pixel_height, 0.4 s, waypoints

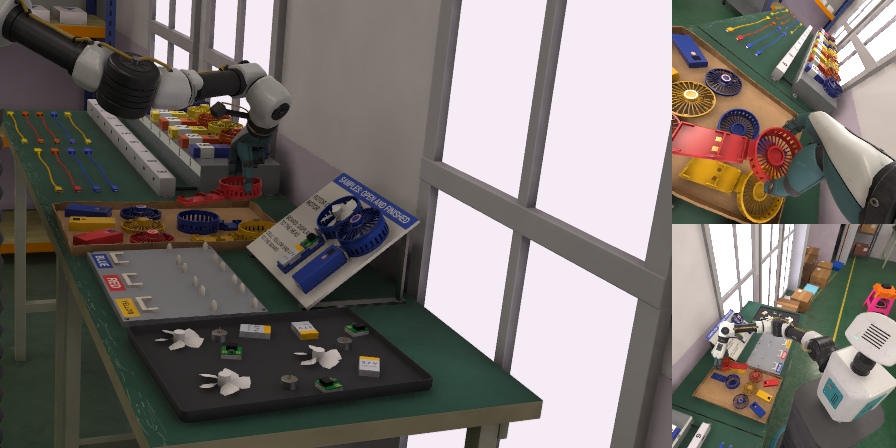R -155 523 2049, 0 100 -1, -37 1 93, 81, tips 15 2 125, 24 98 125, 6 98 125, -10 43 56, -22 42 50. Base. Camera 645, 3 28 96, 100 -9 0

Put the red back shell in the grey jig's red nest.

R241181123500500500485t501520500i499488502m500493500r500499500l500500500 B501502374
